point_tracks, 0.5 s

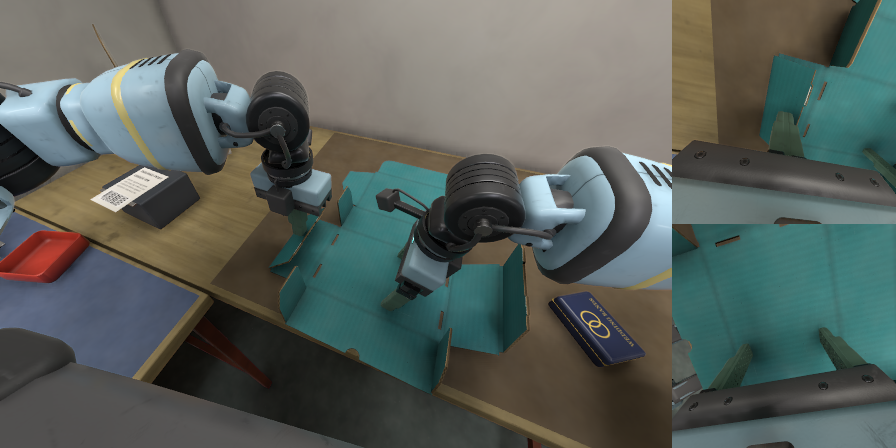R 106 92 424, -22 57 79, 41 -68 60, 93. L -66 6 446, 0 66 75, 92 30 -26, 0. Base. Head 13 48. Camera 394, 0 -67 -75
0: (434.4, 240.6, 0.329)
1: (387.4, 305.5, 0.389)
2: (404.7, 251.7, 0.458)
10: (289.2, 172.4, 0.356)
11: (303.4, 228.2, 0.443)
12: (293.7, 224.9, 0.448)
base: (0.000, 0.000, 0.000)
head: (0.222, 0.844)

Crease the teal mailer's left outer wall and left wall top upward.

0: (431.0, 247.4, 0.339)
1: (386.6, 310.0, 0.400)
2: (403.6, 256.6, 0.468)
10: (256.9, 158.8, 0.366)
11: (277.1, 216.0, 0.453)
12: (267.8, 212.8, 0.459)
head: (0.223, 0.844)
